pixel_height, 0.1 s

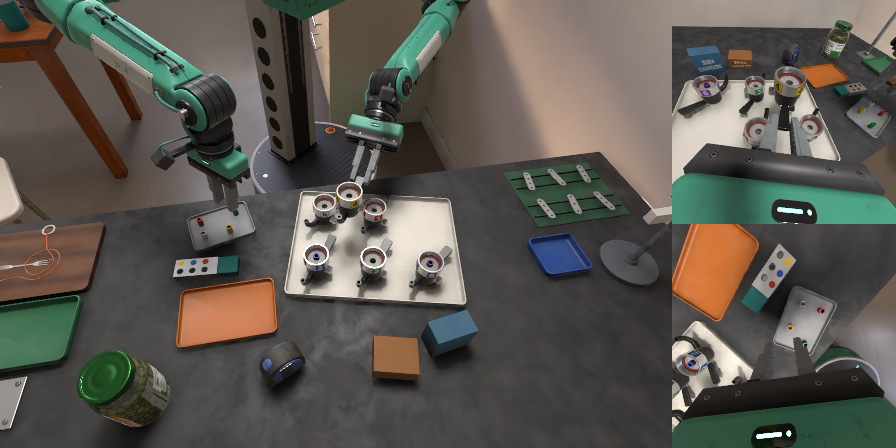R -217 543 478, -7 99 -10, -82 0 57, 28. L 51 537 537, -31 48 -82, -94 0 35, 17. Camera 655, 0 79 61, 100 0 0

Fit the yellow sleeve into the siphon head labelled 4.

R224212070499500500499 L360176118499500500483
